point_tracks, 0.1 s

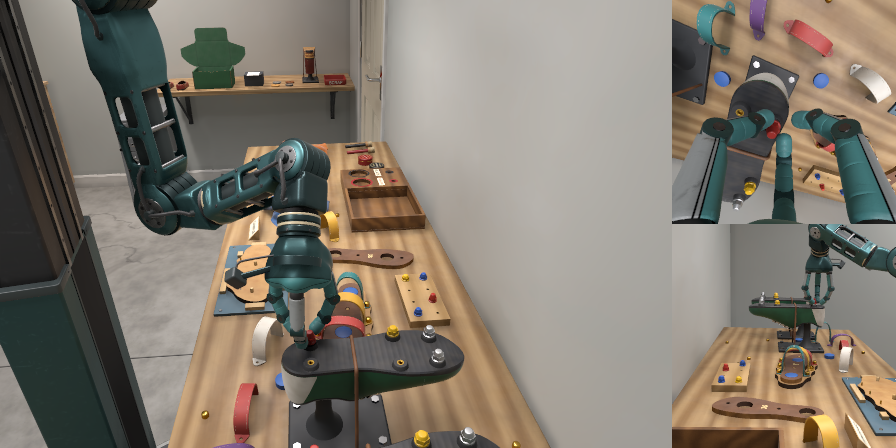R -49 157 708, 1 89 46, 5 -46 89, 22, tips 0 -21 153, 16 9 152, -16 9 152. Camera 654, -2 -88 -47
0: (298.2, 259.4, 0.652)
1: (300.6, 337.4, 0.689)
2: (303.7, 319.0, 0.726)
3: (0.000, -0.021, 0.153)
4: (0.016, 0.009, 0.152)
5: (-0.016, 0.009, 0.152)

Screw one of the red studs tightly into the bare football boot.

0: (297.9, 268.5, 0.632)
1: (300.4, 347.6, 0.671)
2: (303.4, 329.5, 0.705)
3: (0.000, -0.016, 0.152)
4: (0.015, 0.008, 0.152)
5: (-0.015, 0.009, 0.152)
